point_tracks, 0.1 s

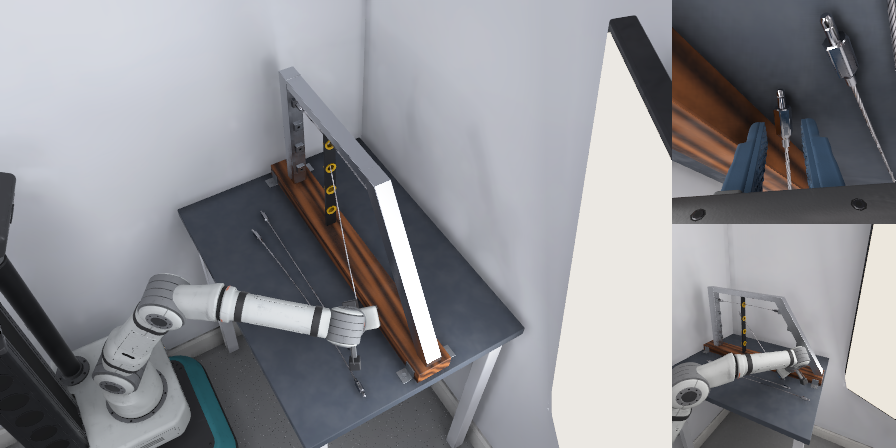R 54 220 1487, 16 6 98, -97 21 15, 25. Base. Camera 1322, -1 -64 -77
0: (350.9, 320.8, 1.369)
1: (367.4, 314.3, 1.483)
2: (348.7, 318.0, 1.490)
base: (0.000, 0.000, 0.000)

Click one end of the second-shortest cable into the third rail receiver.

0: (352.4, 320.4, 1.382)
1: (368.3, 314.0, 1.497)
2: (349.7, 317.6, 1.503)
